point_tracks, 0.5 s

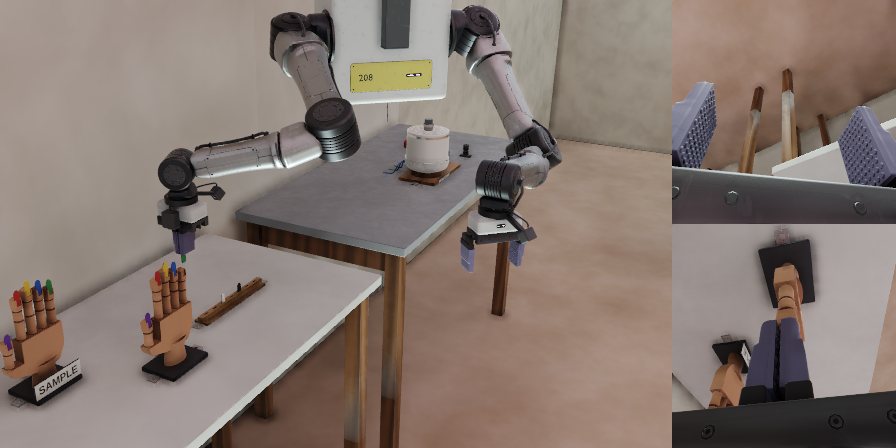R -322 48 1669, 0 92 38, 87 19 -45, 1. L 314 74 1582, 0 93 38, -96 10 -25, 94. Camera 1719, 0 -93 -38
0: (179.8, 192.5, 1.624)
1: (180.0, 244.4, 1.674)
2: (187.8, 246.4, 1.664)
10: (495.2, 204.1, 1.537)
11: (464.4, 262.6, 1.568)
12: (516.0, 256.5, 1.597)

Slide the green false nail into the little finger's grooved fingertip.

0: (177.6, 196.9, 1.611)
1: (178.0, 249.2, 1.661)
2: (185.5, 251.1, 1.651)
10: (495.4, 204.1, 1.537)
11: (464.6, 262.6, 1.568)
12: (516.0, 256.4, 1.597)
